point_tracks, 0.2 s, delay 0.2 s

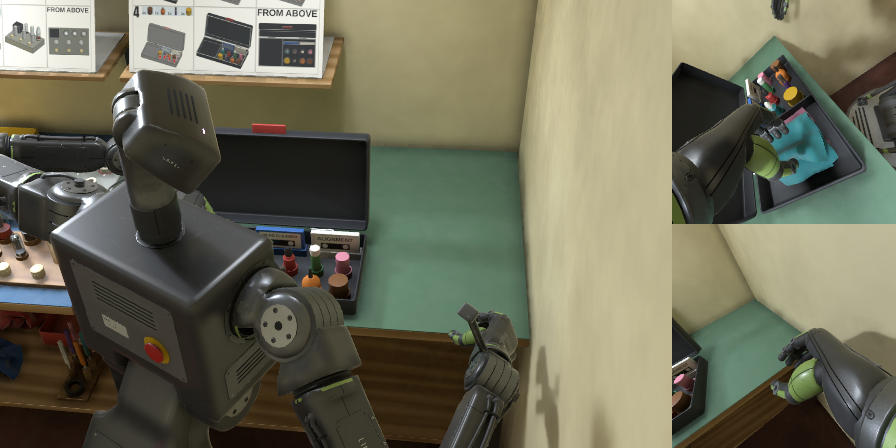R 226 182 1420, -43 2 90, 83 -39 41, 32, tips 15 23 124, 21 71 125, 4 71 125, -13 71 121, -28 73 109. L -291 37 1628, 4 78 62, -99 -5 13, 43, tips 15 -19 124, 21 -76 126, 4 -77 125, -12 -77 122, -28 -78 109. Base. Camera 1953, -4 -77 -63
0: (508.0, 334.4, 1.312)
1: (453.4, 334.1, 1.409)
2: (476.3, 320.9, 1.431)
3: (0.015, 0.023, 0.124)
4: (0.021, 0.071, 0.125)
5: (0.004, 0.071, 0.125)
6: (-0.013, 0.071, 0.121)
7: (-0.028, 0.073, 0.109)
10: (179.5, 193.5, 1.553)
11: (174.1, 240.9, 1.632)
12: (204.5, 242.6, 1.623)
13: (0.015, -0.019, 0.124)
14: (0.021, -0.076, 0.126)
15: (0.004, -0.077, 0.125)
16: (-0.012, -0.077, 0.122)
17: (-0.028, -0.078, 0.109)
base: (0.000, 0.000, 0.000)

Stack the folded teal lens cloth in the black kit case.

0: (508.1, 334.4, 1.312)
1: (453.5, 334.1, 1.409)
2: (476.4, 321.0, 1.431)
4: (0.021, 0.070, 0.125)
6: (-0.013, 0.070, 0.121)
7: (-0.028, 0.072, 0.109)
10: (183.2, 189.6, 1.545)
11: (179.1, 237.4, 1.624)
12: (206.7, 239.1, 1.616)
13: (0.015, -0.020, 0.124)
14: (0.021, -0.074, 0.125)
15: (0.004, -0.074, 0.125)
16: (-0.012, -0.074, 0.122)
17: (-0.027, -0.076, 0.109)
